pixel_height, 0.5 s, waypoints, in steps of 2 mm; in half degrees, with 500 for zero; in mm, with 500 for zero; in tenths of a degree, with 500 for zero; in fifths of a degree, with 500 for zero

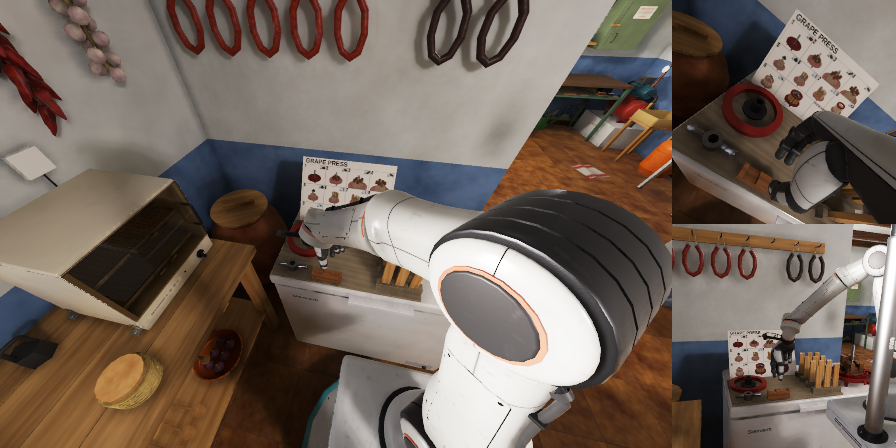R -31 660 463, -1 99 -12, 22 12 97, 37, tips 21 37 177, 34 95 178, 9 96 178, -14 57 94, -30 56 84. Base. Head 12 46. Camera 1636, 0 72 69, 100 0 0

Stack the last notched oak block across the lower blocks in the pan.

R315266465499500502501t500500500m500500500r500500500l500500500 B500500500 E500500
